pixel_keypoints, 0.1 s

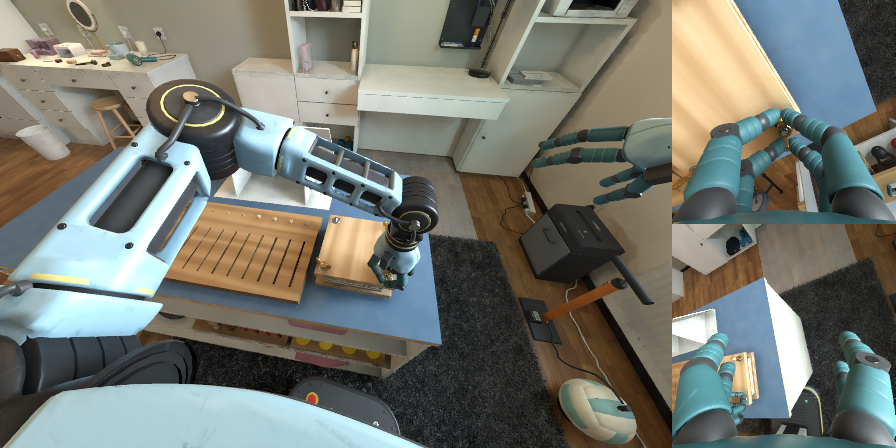R 416 -90 388, -11 9 99, 87 48 5, 112, tips 19 -66 131, 19 66 131, -19 66 131, -19 -66 131. L 118 114 508, 0 65 76, 73 52 -44, 0, tips 19 3 129, 19 -10 130, -19 -3 129, -19 11 130. Base. Head 17 50. Camera 1331, 0 -65 -76

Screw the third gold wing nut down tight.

R851374501t500501501i500500500m500500500r500500500 L563526493554577494547569494t500501500i500498500m500499501r500501501
